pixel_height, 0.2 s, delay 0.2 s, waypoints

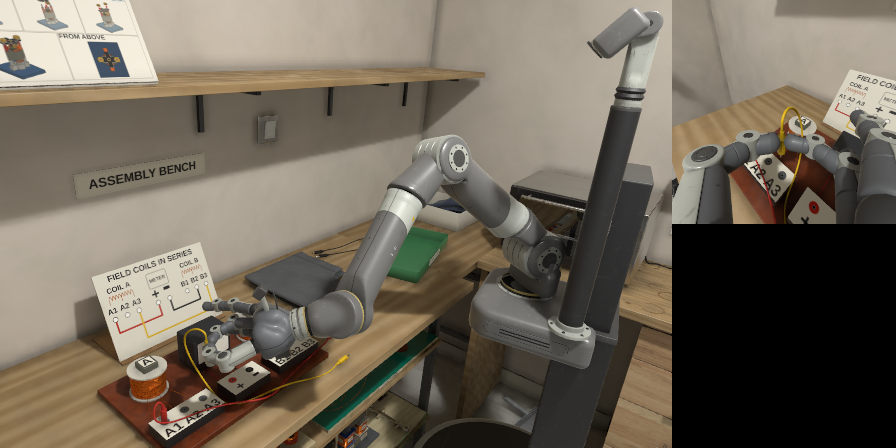R -222 568 792, -96 29 -2, -4 -4 100, 4, tips 0 -17 157, 30 95 176, 0 10 161, -30 94 176. Base. Camera 743, 2 36 93, 100 -5 0

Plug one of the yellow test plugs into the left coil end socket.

R201365125500502501496t500510494i500497501m500486492r500498501
